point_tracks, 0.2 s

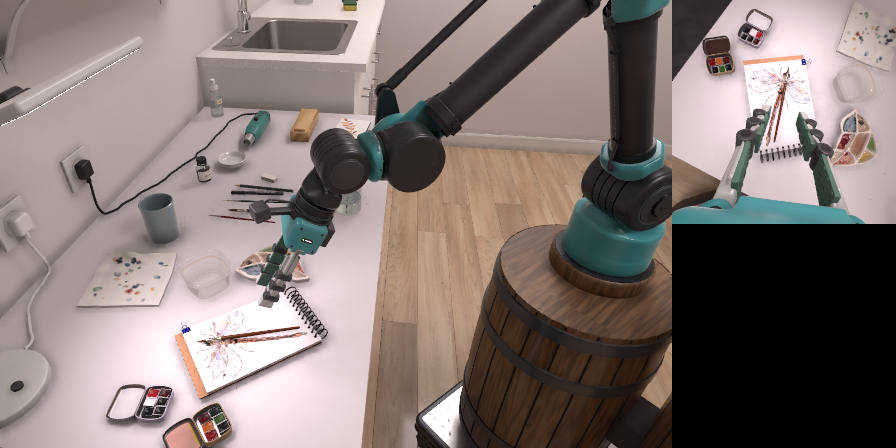R -115 104 778, -47 76 44, -19 -58 80, 40. Camera 668, 0 -81 -59
0: (297.8, 231.2, 0.725)
1: (268.0, 297.9, 0.754)
2: (265.5, 273.4, 0.802)

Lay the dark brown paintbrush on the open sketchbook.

0: (300.4, 228.7, 0.722)
1: (270.2, 295.6, 0.751)
2: (267.6, 271.2, 0.799)
